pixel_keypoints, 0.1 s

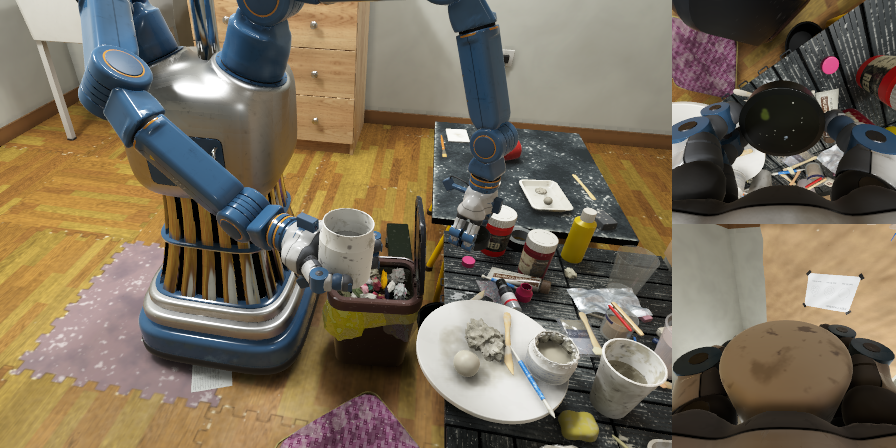R 28 60 661, 82 34 -45, 57 -48 67, 54, tips 0 -39 115, 15 36 117, -15 40 117. L 302 16 1011, -1 81 59, 64 -45 62, 71, tips 0 47 116, 15 -47 117, -16 -46 117. Camera 777, 1 -81 -59

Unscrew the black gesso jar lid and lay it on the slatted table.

R454515499507576507529543492t500523491i499479493m500490498 L640470533639523525623547536t500476494i499521496m502521496
